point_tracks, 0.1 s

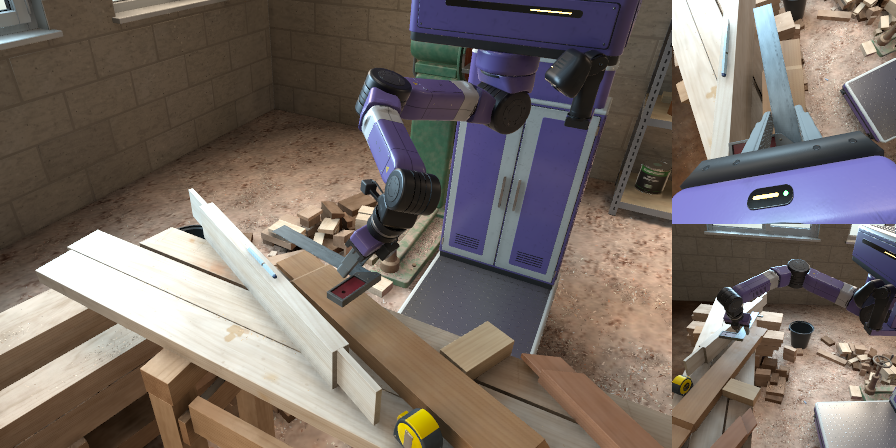R 33 86 1057, -37 54 76, 69 -39 61, 39. Camera 781, 1 -84 -54
0: (375.6, 234.4, 0.966)
1: (341.3, 270.5, 1.039)
2: (360.3, 258.3, 1.075)

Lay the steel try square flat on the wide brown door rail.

0: (385.7, 252.1, 0.975)
1: (359.4, 281.0, 1.065)
2: (366.5, 277.1, 1.076)
